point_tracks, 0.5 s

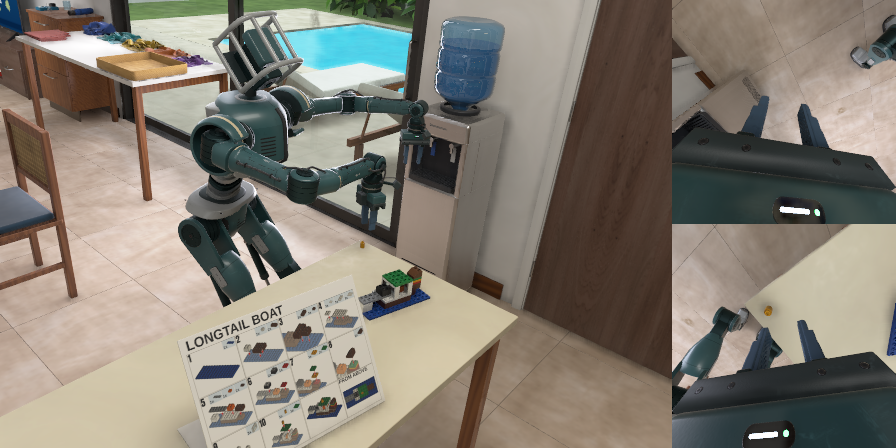R 106 -2 1888, -6 89 46, 45 43 -78, 38. L 301 -252 2289, -6 88 46, -99 0 -14, 41. Base. Camera 967, 6 -89 -46
0: (370.5, 188.6, 1.833)
1: (363.0, 218.5, 1.911)
2: (371.8, 226.1, 1.866)
10: (414.9, 130.4, 2.233)
11: (403.4, 159.3, 2.285)
12: (418.5, 159.5, 2.293)
base: (0.000, 0.000, 0.000)

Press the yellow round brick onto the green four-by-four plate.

0: (366.4, 202.4, 1.879)
1: (359.3, 231.0, 1.957)
2: (367.7, 238.7, 1.912)
10: (414.9, 130.4, 2.233)
11: (403.4, 159.4, 2.285)
12: (418.5, 159.6, 2.293)
